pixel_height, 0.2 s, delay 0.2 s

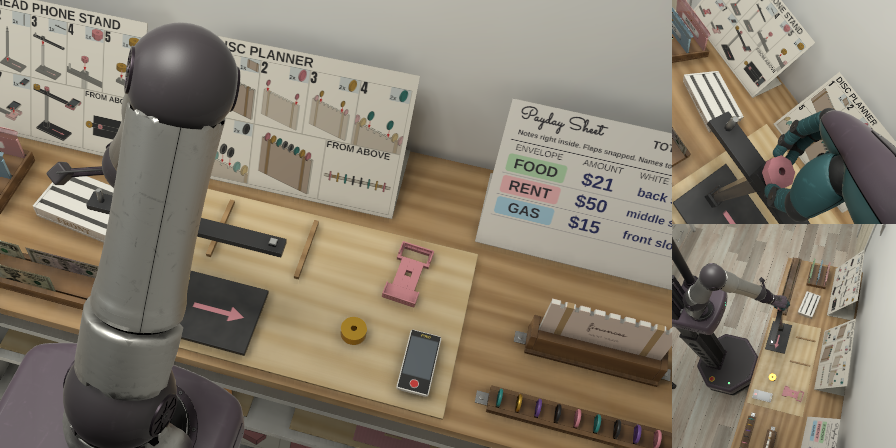R -273 1027 787, -2 100 -1, -14 0 99, 28, tips 15 24 124, 24 67 125, 6 67 125, -10 42 56, -22 42 51. Base. Camera 1359, 2 81 58, 100 -3 0

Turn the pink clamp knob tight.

R143196332499621498485t502519495i499492498m500490497r500500500l500500500 B500500500
